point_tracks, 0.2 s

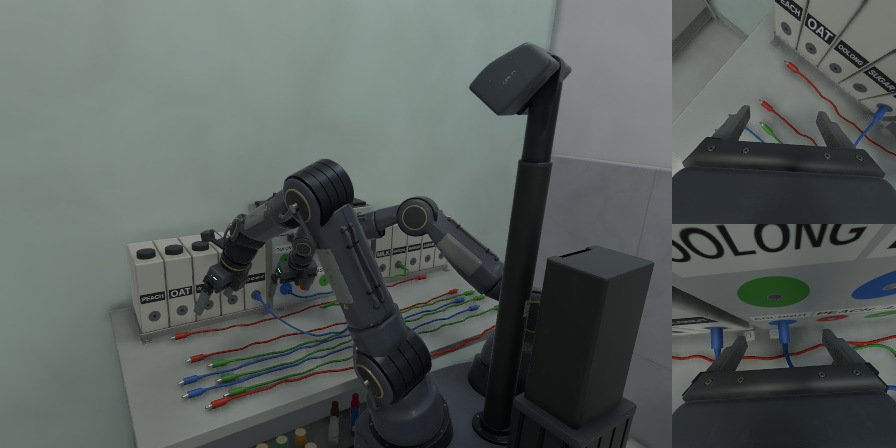R -142 202 1324, -28 71 65, 86 -12 50, 109. L -298 187 1057, -48 76 44, 42 -24 87, 96. Base. Camera 632, 3 -96 -27
0: (297.4, 263.4, 1.246)
1: (268.9, 293.0, 1.291)
2: (307.4, 284.7, 1.356)
10: (231.6, 264.0, 1.004)
11: (228.5, 290.4, 1.108)
12: (196.7, 309.2, 1.006)
base: (0.000, 0.000, 0.000)

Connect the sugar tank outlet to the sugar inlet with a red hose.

0: (297.7, 262.4, 1.243)
1: (269.2, 292.0, 1.289)
2: (307.7, 283.8, 1.353)
10: (231.5, 264.0, 1.005)
11: (228.4, 290.4, 1.109)
12: (196.6, 309.1, 1.007)
